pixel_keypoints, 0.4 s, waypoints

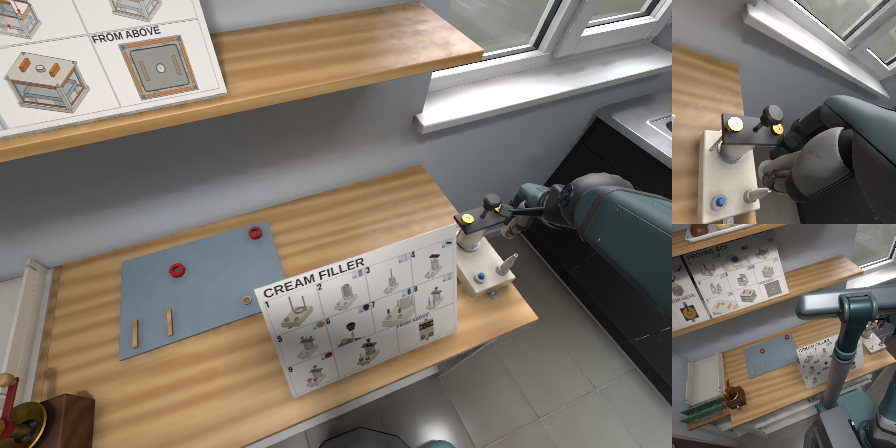R 353 4 628, 0 58 81, 34 -76 55, 12, tips 15 32 124, 21 59 125, 4 59 125. Base. Head 72 54. Camera 787, 0 -58 -81

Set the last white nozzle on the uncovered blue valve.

R677512690653559669654549656t500509497i500495498m500495498 E499500
